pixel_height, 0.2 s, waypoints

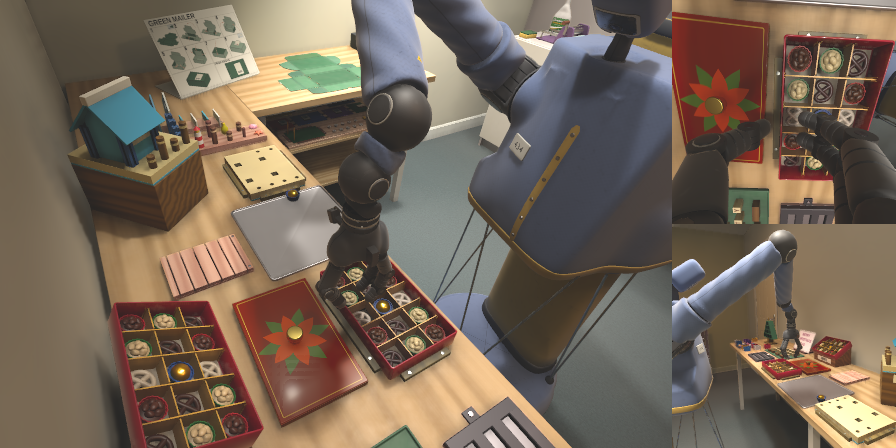R 60 580 477, 1 100 0, 87 -1 50, 34, tips 0 -29 176, 15 28 178, -15 28 178. Base. Camera 674, 3 65 76, 100 -5 0

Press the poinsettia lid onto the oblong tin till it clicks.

R324305089500501501500t500500500i500500500m500500500 B500500500
